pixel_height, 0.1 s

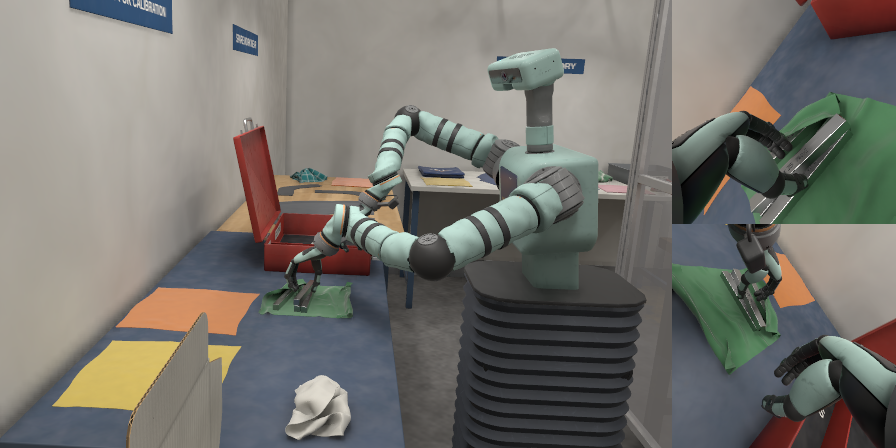R 61 429 1570, 8 100 1, -97 8 -21, 24, tips 13 21 104, 18 58 105, 3 58 105. L -59 492 1415, 0 100 0, 97 0 -22, 31, tips 13 -18 105, 18 -61 105, 4 -61 105. Base. Camera 528, 1 23 97, 100 -4 0

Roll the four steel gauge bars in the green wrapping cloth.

R352246099500500500501t500500500i500500500m500500500 L304287032500500500499t500500500i500501500m500501500 B500500500
